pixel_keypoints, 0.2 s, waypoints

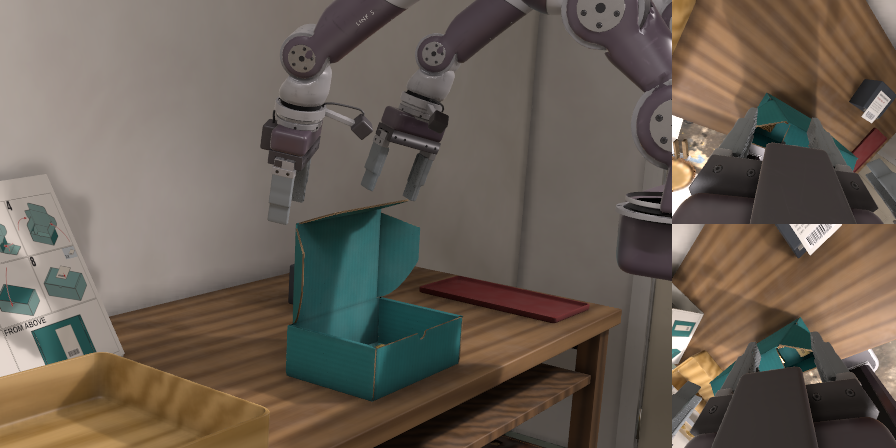R 88 -60 1672, -33 92 21, 84 18 52, 73. L -69 -30 1468, -15 89 43, 24 -39 89, 73. Base. Camera 503, 5 -98 -18

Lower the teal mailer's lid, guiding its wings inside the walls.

R575349504528446503574462503 L457362504457463503439499503 B500500500
